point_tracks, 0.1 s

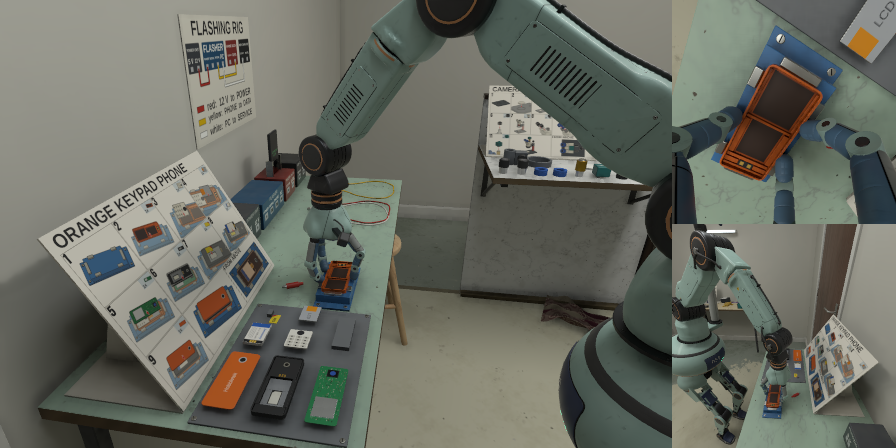R -15 98 907, 2 91 41, -98 -6 17, 51, tips 0 -51 147, 21 13 147, -21 13 147. Base. Camera 496, -1 -91 -41
0: (326.3, 217.3, 0.857)
1: (344.9, 271.8, 0.901)
2: (311.2, 269.2, 0.913)
3: (0.000, -0.051, 0.147)
4: (0.021, 0.013, 0.147)
5: (-0.021, 0.013, 0.147)
base: (0.000, 0.000, 0.000)

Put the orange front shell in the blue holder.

0: (326.4, 217.8, 0.857)
1: (345.2, 272.2, 0.901)
2: (311.0, 269.7, 0.913)
3: (0.000, -0.054, 0.147)
4: (0.022, 0.013, 0.147)
5: (-0.022, 0.014, 0.147)
